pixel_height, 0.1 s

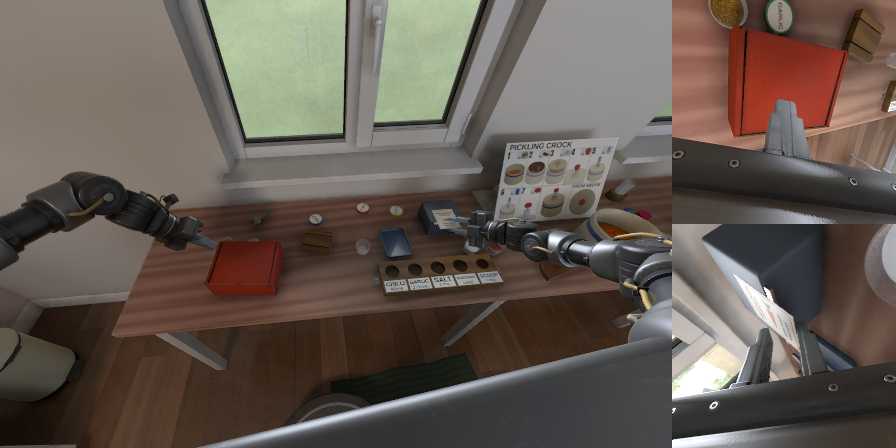R 403 677 568, -56 52 64, 6 80 -59, 27. L -356 592 418, 42 89 19, 91 -42 -9, 0. Base. Camera 762, 0 77 64, 100 0 0

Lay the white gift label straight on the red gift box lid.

R451223087501500500473 L210244170500500500503 B500500500
